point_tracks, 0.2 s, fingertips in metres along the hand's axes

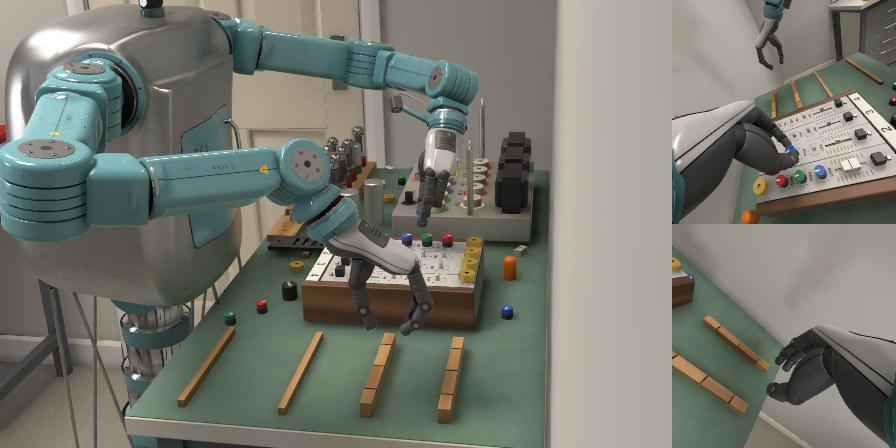R 66 120 1105, 5 93 36, 97 4 -23, 30, tips 15 24 124, 24 69 126, 6 69 125. L 142 -18 1445, -21 92 34, -4 -36 93, 3, tips 16 -34 124, 16 -61 125, 6 -44 63. Base. Camera 643, -6 -93 -36
0: (384.9, 229.5, 1.061)
1: (368.3, 318.3, 1.110)
2: (407.9, 320.7, 1.099)
3 thumb: (0.015, 0.024, 0.124)
4 index: (0.024, 0.069, 0.126)
5 middle: (0.006, 0.069, 0.125)
10: (440.6, 141.5, 1.404)
11: (421.3, 209.2, 1.456)
12: (423.2, 214.1, 1.434)
13 thumb: (0.016, -0.034, 0.124)
14 index: (0.016, -0.061, 0.125)
15 middle: (0.006, -0.044, 0.063)
base: (0.000, 0.000, 0.000)

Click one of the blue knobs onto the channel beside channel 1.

0: (385.0, 229.8, 1.061)
1: (368.4, 318.5, 1.110)
2: (408.0, 320.9, 1.099)
4 index: (0.024, 0.070, 0.126)
5 middle: (0.007, 0.069, 0.125)
10: (427.2, 150.1, 1.389)
11: (410.0, 216.6, 1.447)
12: (408.2, 221.0, 1.429)
13 thumb: (0.017, -0.044, 0.121)
14 index: (0.017, -0.050, 0.122)
